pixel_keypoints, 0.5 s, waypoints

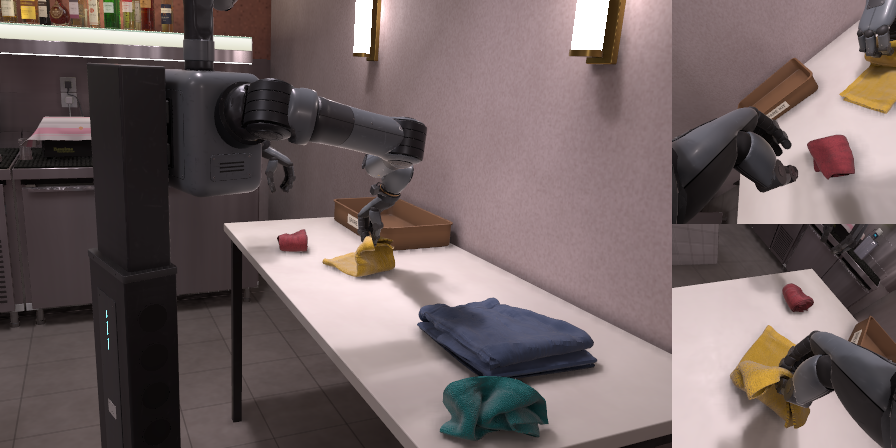R 103 50 1713, 8 99 10, -63 -3 78, 2, tips 17 43 121, 25 61 124, 6 61 124, -13 57 121. L -177 -115 1907, -5 96 26, -89 8 -46, 26, tips 17 -26 124, 25 -68 125, 6 -68 125, -14 -68 121. Base. Camera 1367, 4 -97 -25

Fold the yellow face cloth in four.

R515466534526526524523526520t503516493i499489496m500495498r500499500 L444388500438445501449444499t500500500i500500500m500500500r500500500 B500500500
